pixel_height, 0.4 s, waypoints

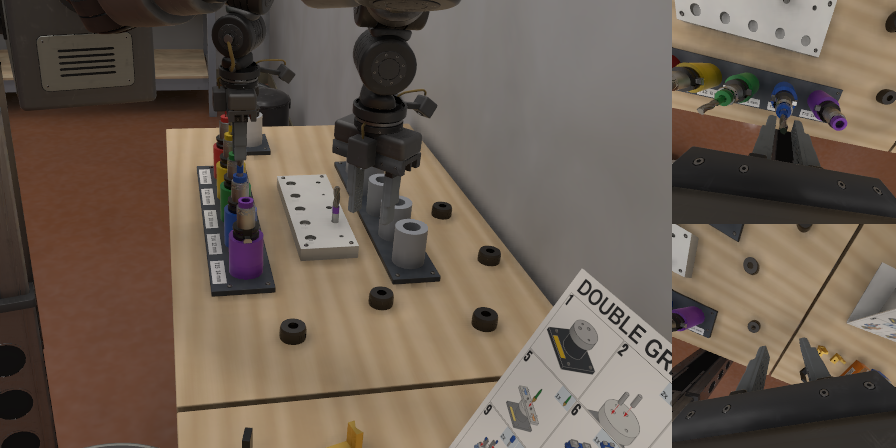R 75 477 939, 0 100 0, 80 0 -61, 43. L -141 536 1259, 0 100 0, 21 0 -98, 23. Base. Camera 738, 3 47 88, 100 -6 0

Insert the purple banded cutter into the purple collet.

R370207261 L266135222500500500511 B500500500
